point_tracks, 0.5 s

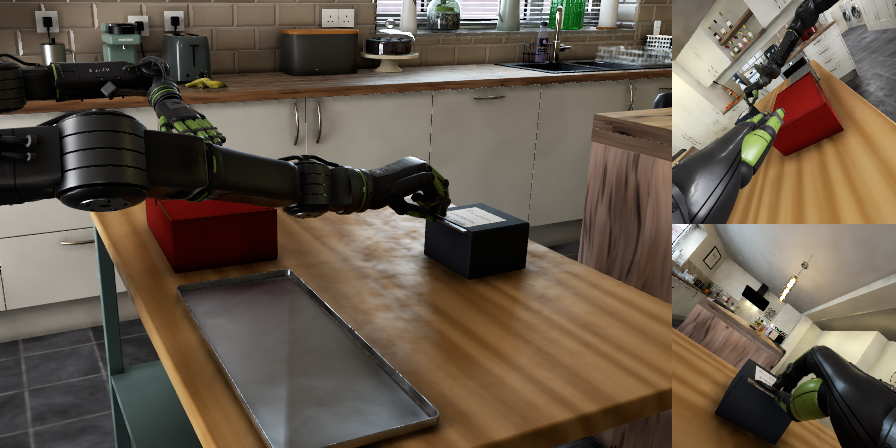R 144 -18 1059, 63 57 53, 64 -76 7, 0, tips 15 43 123, 23 53 126, 6 54 125, -10 40 61, -21 40 55. L -294 -113 1375, 17 98 5, -56 6 82, 30, tips 55 -104 75, 27 -143 97, 4 -153 102, -18 -145 97, -40 -122 87. Base. Camera 403, 1 -95 -31
0: (384.0, 161.0, 0.995)
1: (427.5, 216.3, 1.058)
2: (436.0, 206.0, 1.059)
3: (0.015, 0.043, 0.123)
4: (0.023, 0.053, 0.126)
5: (0.006, 0.054, 0.125)
6: (-0.010, 0.040, 0.061)
7: (-0.021, 0.040, 0.055)
10: (171.1, 102.5, 1.369)
11: (177.7, 165.9, 1.395)
12: (187.7, 162.7, 1.354)
13: (0.055, -0.104, 0.075)
14: (0.027, -0.143, 0.097)
15: (0.004, -0.153, 0.102)
16: (-0.018, -0.145, 0.097)
17: (-0.040, -0.122, 0.087)
base: (0.000, 0.000, 0.000)

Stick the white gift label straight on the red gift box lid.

0: (383.5, 149.5, 0.989)
1: (426.6, 206.6, 1.052)
2: (435.2, 196.4, 1.053)
3: (0.021, 0.080, 0.100)
4: (0.018, 0.029, 0.113)
5: (0.004, 0.033, 0.111)
6: (-0.010, 0.041, 0.057)
7: (-0.021, 0.041, 0.053)
10: (171.5, 102.6, 1.369)
11: (178.0, 166.0, 1.396)
12: (188.1, 162.8, 1.354)
14: (0.027, -0.144, 0.097)
16: (-0.018, -0.144, 0.098)
17: (-0.040, -0.124, 0.084)
